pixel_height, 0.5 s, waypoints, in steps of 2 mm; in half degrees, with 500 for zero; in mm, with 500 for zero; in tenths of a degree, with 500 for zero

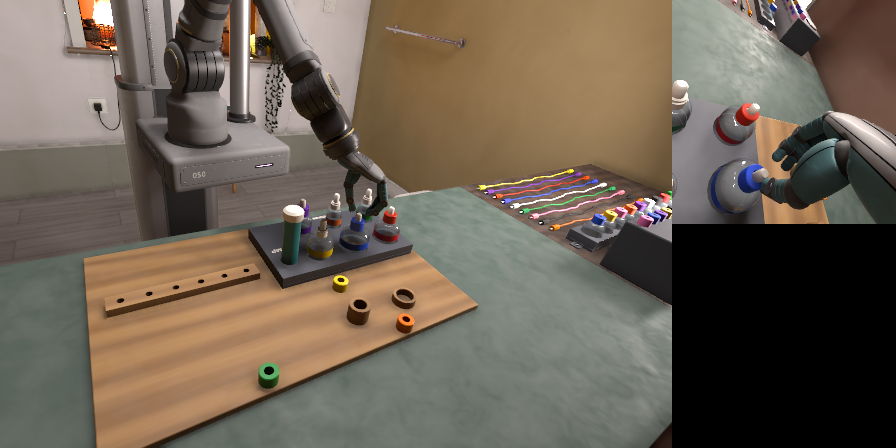R 92 320 607, 0 100 0, 98 0 -18, 19, tips 12 23 104, 17 55 105, 3 54 104. Base. Camera 1177, 7 51 86, 99 -13 0

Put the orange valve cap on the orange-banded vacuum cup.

R404297398499534501516t500493500i500509500m500509501 B500500500
